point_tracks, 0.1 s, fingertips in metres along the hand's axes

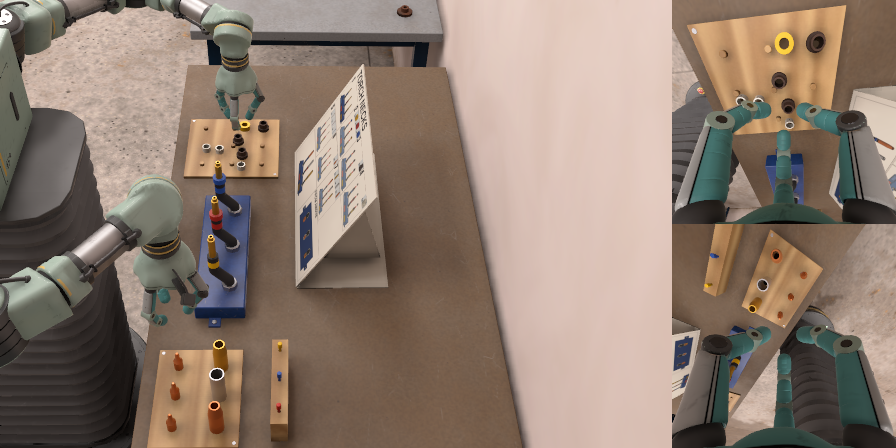R -270 136 1406, -4 69 72, -100 0 -5, 34, tips 0 -26 147, 22 13 146, -22 13 146. L -227 -248 1994, -4 70 72, 89 -30 33, 34, tips 0 25 146, 22 -13 146, -22 -13 146. Base. Camera 1375, 3 -69 -72
0: (162.4, 257.5, 1.319)
1: (187.1, 305.9, 1.407)
2: (153.6, 305.9, 1.405)
3 thumb: (0.000, -0.026, 0.147)
4 index: (0.022, 0.013, 0.146)
5 middle: (-0.022, 0.013, 0.146)
10: (235.2, 74.3, 1.908)
11: (248.5, 113.6, 2.003)
12: (226.7, 119.6, 1.985)
13 thumb: (0.000, 0.025, 0.146)
14 index: (0.022, -0.013, 0.146)
15 middle: (-0.022, -0.013, 0.146)
base: (0.000, 0.000, 0.000)

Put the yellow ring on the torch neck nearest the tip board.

3 thumb: (0.000, -0.025, 0.146)
4 index: (0.022, 0.012, 0.146)
10: (238.4, 71.3, 1.968)
11: (251.2, 109.1, 2.064)
12: (230.7, 116.0, 2.044)
14 index: (0.022, -0.012, 0.146)
